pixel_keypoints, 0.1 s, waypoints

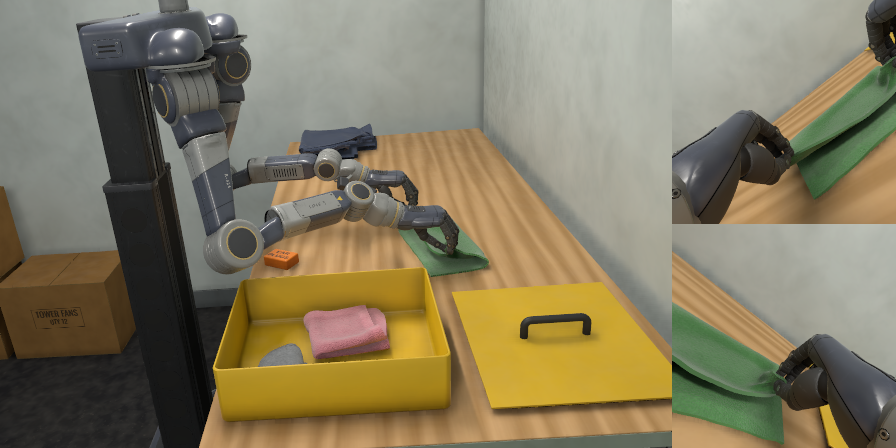R 246 49 1386, 53 77 34, 84 -51 -16, 0, tips 16 42 123, 20 56 125, 4 53 125, -12 49 122, -28 51 110. L 188 -39 1594, 56 78 28, -83 49 27, 0, tips 14 -47 121, 21 -54 125, 4 -52 124, -13 -50 122, -27 -52 109. Base. Camera 639, -8 -92 -38

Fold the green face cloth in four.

R576476503598542503609532503t501513495i500492497m501499499r500500500l500501500 L542433502561492503571484501t503495498i499507497m500501499r500499500l500498500 B500500500
